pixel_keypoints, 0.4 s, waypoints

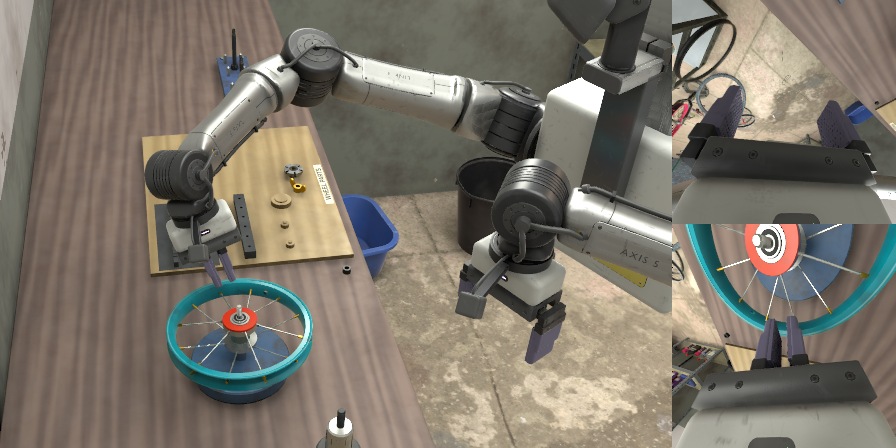R -174 74 1322, 29 83 47, -91 39 -14, 11. L 198 116 1018, -5 80 60, -64 -48 60, 94. Base. Camera 1830, 5 -80 -60

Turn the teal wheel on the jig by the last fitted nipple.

R377518479398594503379605499 L684526500 B500500500
